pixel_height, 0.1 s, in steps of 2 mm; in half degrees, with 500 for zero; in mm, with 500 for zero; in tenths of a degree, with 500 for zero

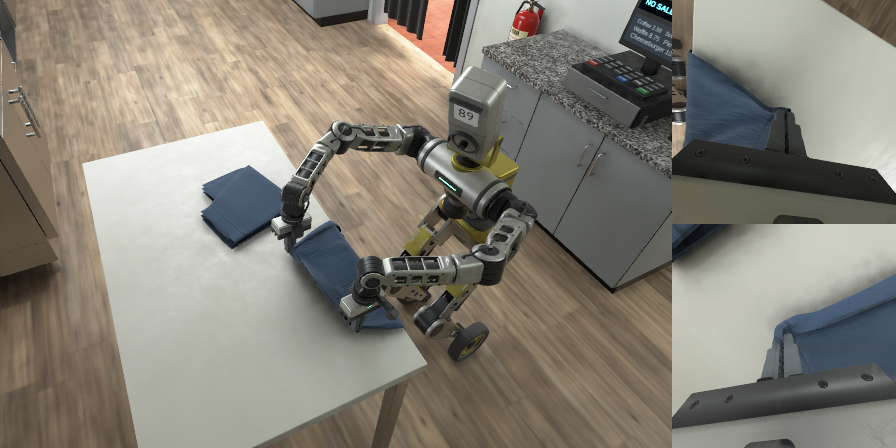R -108 1086 956, -10 99 -6, 82 12 56, 3. L 89 1068 672, -10 99 -7, -82 -12 -56, 2. Base. Camera 1937, 2 72 70, 100 -3 0

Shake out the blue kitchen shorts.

R283248425498500502497 L351328435499500501498 B500500500
